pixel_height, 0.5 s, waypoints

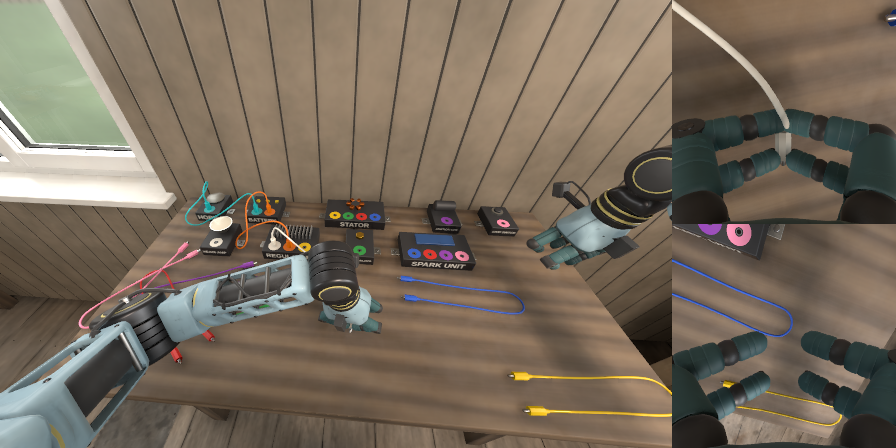R 411 382 314, -5 98 17, 96 1 27, 22, tips 19 -19 109, 19 20 109, -19 19 109, -19 -19 109. L 38 505 255, 20 97 17, 95 -15 -27, 0, tips 19 4 107, 19 -5 106, -19 -10 107, -19 10 107. Base. Camera 528, 0 68 74, 100 0 0

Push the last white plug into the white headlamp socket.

R547258146500500500501t500499500i500500500m500500500r500500500 L352319018t500486487i500521478m500520479r500481479 B500500500
